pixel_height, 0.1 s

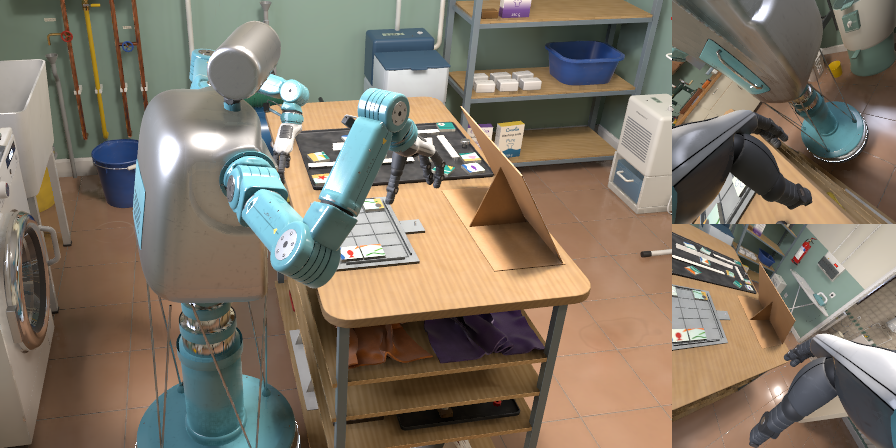R 160 688 1276, 0 100 0, 75 0 66, 96, tips 15 -12 123, 21 106 124, 4 106 125. L -130 979 1907, 1 100 6, 17 -6 98, 74, tips 15 -2 125, 24 -91 125, 7 -92 125. Base. Camera 1050, 1 52 86, 100 -2 0

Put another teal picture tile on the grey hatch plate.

R411188362500500500500 L278166071499511501499t500501500i500500500m500500500 B500500500
